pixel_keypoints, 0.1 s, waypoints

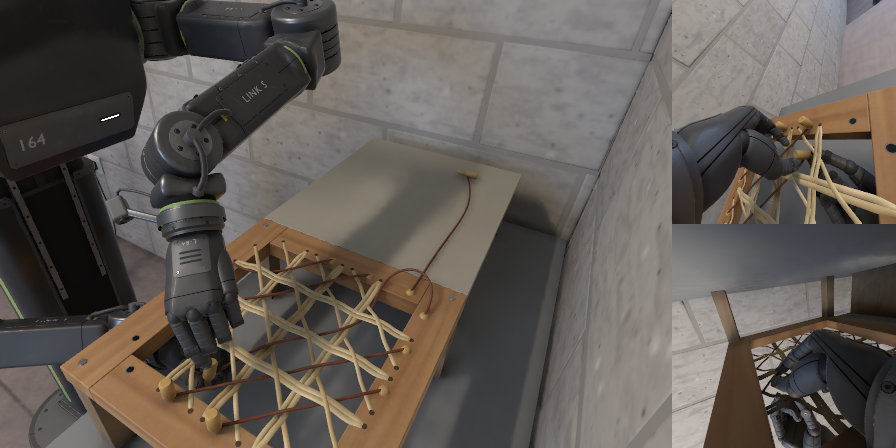R -140 172 443, 32 -4 -95, 94 9 32, 0, tips 13 31 105, 15 46 106, 6 38 53, -8 36 47, -18 35 43. L -133 126 416, 11 87 47, -20 -45 87, 9, tips 12 -24 104, 13 -56 105, 5 -36 62, -9 -34 55, -18 -33 50. Base. Camera 1261, 3 -83 -56

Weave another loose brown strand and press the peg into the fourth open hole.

R371690498363731497382730497t501509497i500491496m500500500r500500500l501499500 L335535500372665504370700495t500500500i500500500m500500499r500500499l500500500 B500500500
